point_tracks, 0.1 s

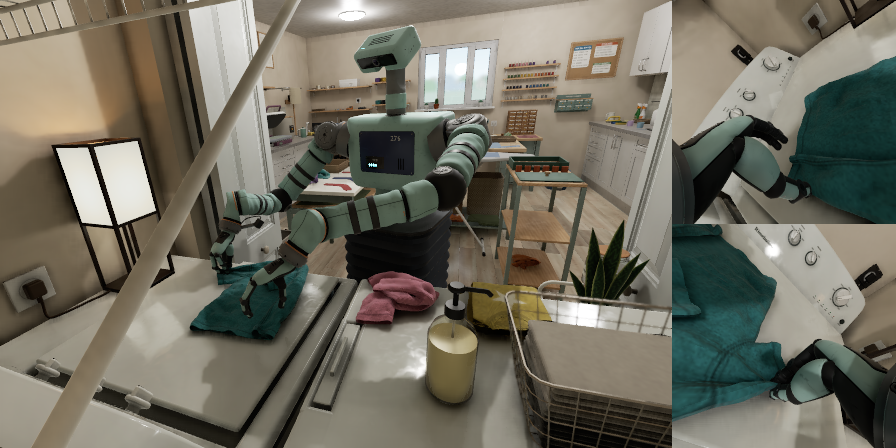R -321 137 953, 6 93 36, -53 34 -78, 0, tips 10 30 106, 18 38 104, 5 42 105. L -151 178 698, -7 96 27, 86 -7 50, 58, tips 13 -4 104, 18 -74 105, 3 -74 105. Base. Camera 470, -6 -93 -35
0: (217.1, 232.1, 0.910)
1: (227.8, 268.4, 0.961)
2: (222.3, 271.5, 0.945)
3: (0.010, 0.030, 0.106)
4: (0.018, 0.038, 0.104)
5: (0.005, 0.042, 0.105)
10: (265.3, 253.8, 0.665)
11: (281.5, 302.6, 0.718)
12: (246.3, 309.9, 0.679)
13: (0.013, -0.004, 0.104)
14: (0.018, -0.074, 0.105)
15: (0.003, -0.074, 0.105)
base: (0.000, 0.000, 0.000)

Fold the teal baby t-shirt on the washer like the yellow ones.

0: (217.1, 232.7, 0.911)
1: (227.9, 269.0, 0.962)
2: (222.4, 272.0, 0.946)
3: (0.015, 0.058, 0.094)
4: (0.015, 0.025, 0.098)
5: (0.005, 0.034, 0.101)
10: (266.7, 252.9, 0.668)
11: (283.4, 300.0, 0.724)
12: (250.4, 310.3, 0.679)
14: (0.018, -0.075, 0.105)
15: (0.003, -0.075, 0.105)
